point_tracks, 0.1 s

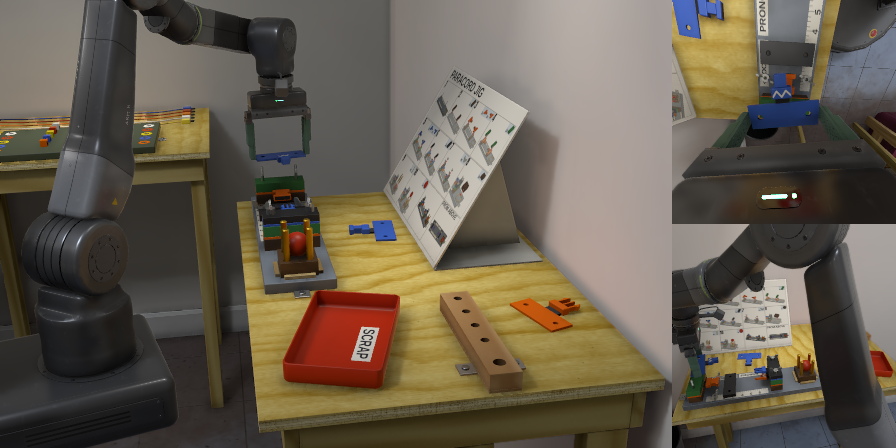R -114 -148 1630, 2 93 36, -96 12 -25, 99. Base. Camera 1395, -2 -93 -36
0: (275.5, 90.3, 1.587)
1: (307.1, 146.5, 1.645)
2: (249.3, 152.4, 1.615)
base: (0.000, 0.000, 0.000)

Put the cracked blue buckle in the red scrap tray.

0: (280.5, 92.6, 1.537)
1: (310.0, 149.5, 1.601)
2: (256.3, 157.6, 1.557)
